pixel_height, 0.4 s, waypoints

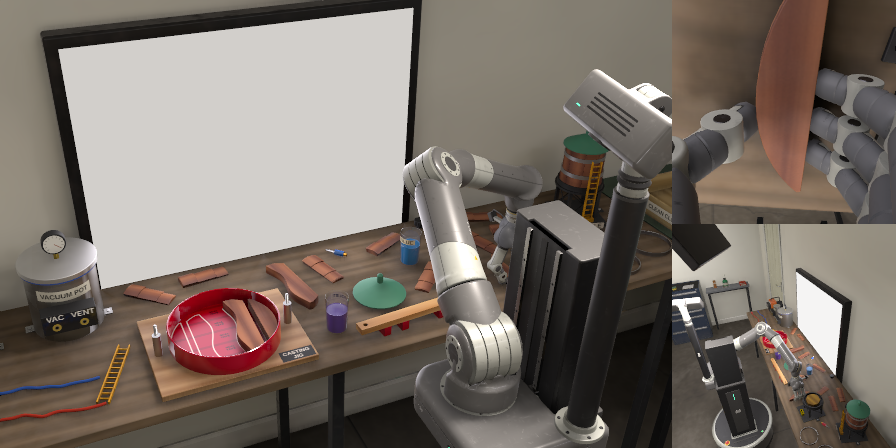R 478 1199 1753, 4 100 2, 87 -4 48, 34, tips 0 -29 175, 30 28 178, 0 28 178, -30 27 177. Base. Camera 1226, 0 51 86, 100 -1 0

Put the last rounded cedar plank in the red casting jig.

R501248116503500504486t500512496i500492498m500493498r500493498 B500500500
